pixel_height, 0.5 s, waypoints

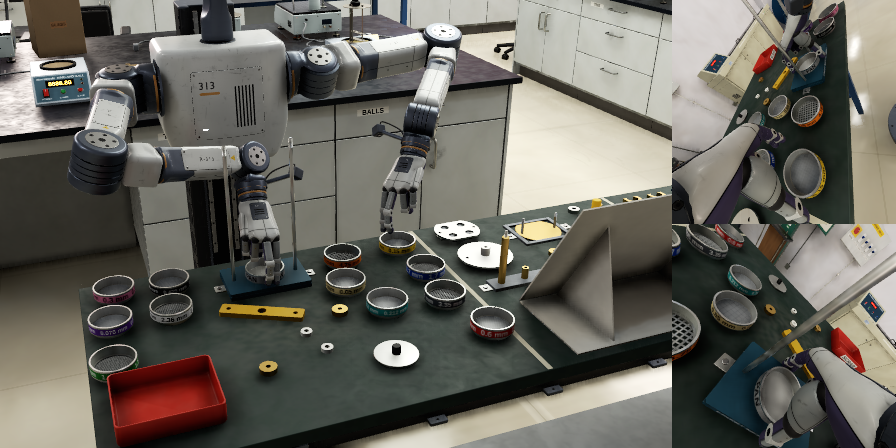R -154 765 1388, -8 100 -3, 34 0 -94, 95, tips 15 -8 124, 24 102 126, 6 102 125, -10 40 61, -21 39 55. L 132 724 1533, 7 100 -4, 52 0 86, 96, tips 15 9 124, 23 -102 125, 6 -102 125, -10 -40 66, -21 -39 60. Base. Camera 800, 0 43 90, 100 1 0

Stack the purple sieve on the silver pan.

R264253064500500500501t500500500i500500500m500500500r500500504l500500503 L397216076500500500499t500499500i500500500m500501500r499500500l500500500 B500500500
